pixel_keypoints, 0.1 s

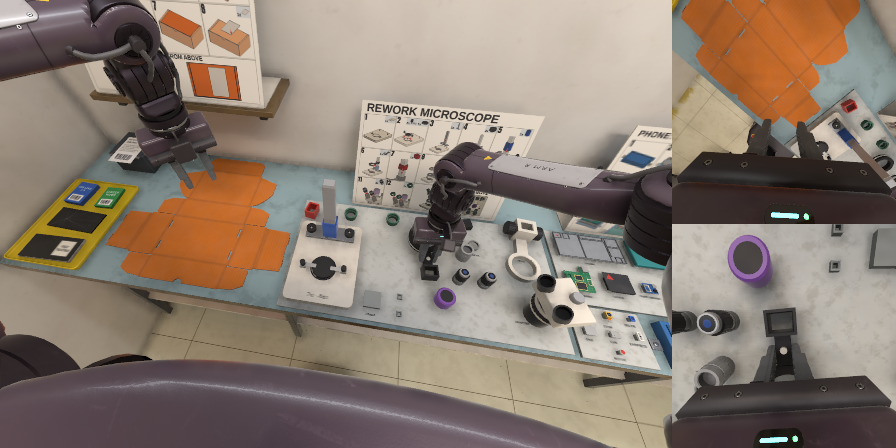R 240 86 724, -1 70 71, -100 -7 5, 21. L -276 -95 563, 0 57 82, 85 -43 30, 36. Base. Camera 672, 0 -57 -82

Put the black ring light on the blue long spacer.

R604490469597541475585540472 L335354499 B500500500
